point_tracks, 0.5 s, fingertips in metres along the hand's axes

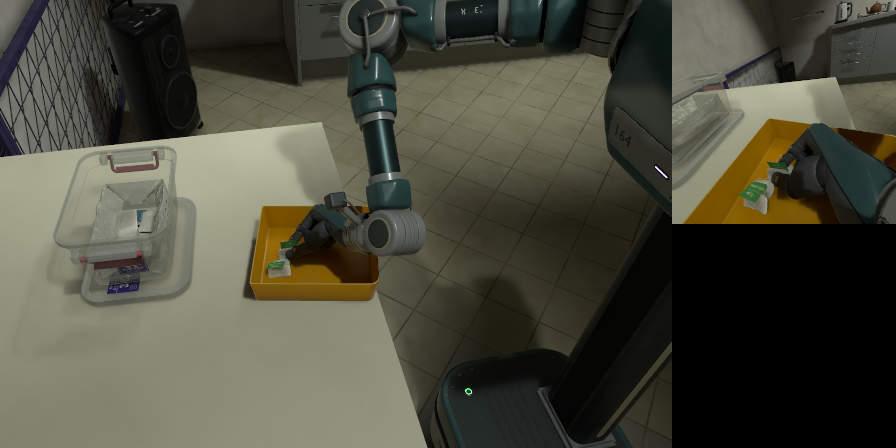R -78 41 914, -73 55 40, -12 -69 71, 0, tips 16 34 125, 17 52 126, 6 44 68, -10 42 60, -22 40 54. Camera 1432, 0 -72 -69
0: (341.1, 208.3, 0.865)
1: (291.6, 250.3, 0.907)
2: (290.9, 242.1, 0.921)
3 thumb: (0.016, 0.034, 0.125)
4 index: (0.017, 0.052, 0.126)
5 middle: (0.006, 0.044, 0.068)
6 ring: (-0.010, 0.042, 0.060)
7 little: (-0.022, 0.040, 0.054)

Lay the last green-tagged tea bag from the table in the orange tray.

0: (341.2, 206.4, 0.862)
1: (292.0, 254.8, 0.893)
2: (290.3, 234.6, 0.929)
3 thumb: (0.015, 0.014, 0.124)
4 index: (0.015, 0.079, 0.126)
5 middle: (0.006, 0.044, 0.074)
6 ring: (-0.010, 0.043, 0.063)
7 little: (-0.021, 0.039, 0.059)
